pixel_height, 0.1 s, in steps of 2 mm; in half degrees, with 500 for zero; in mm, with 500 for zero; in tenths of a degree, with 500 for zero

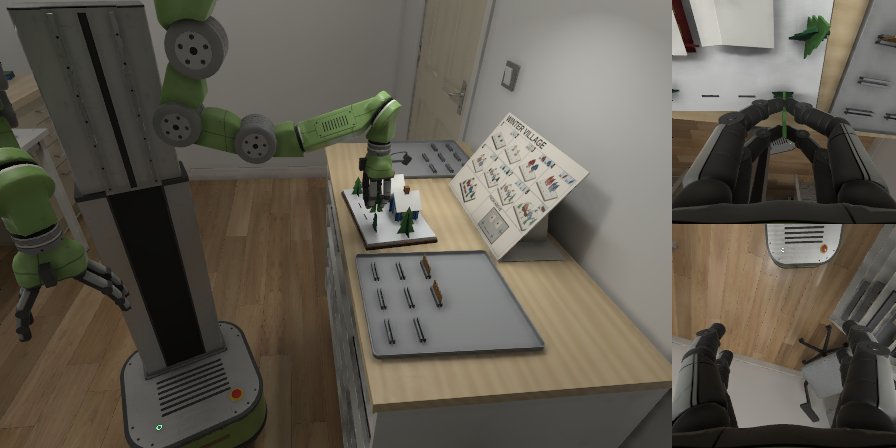R -433 517 467, 0 100 0, 89 0 46, 126, tips 18 -74 147, 18 74 147, -18 74 147, -18 -74 147. L 120 557 912, 1 100 -3, 20 -3 -98, 0, tips 19 6 145, 18 -6 146, -18 -5 145, -18 4 146. Base. Camera 1524, 1 57 82, 100 -3 0

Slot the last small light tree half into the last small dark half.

R076311503 L373208474501500501500t500477486i500533478m500532478r500466476 B500500500
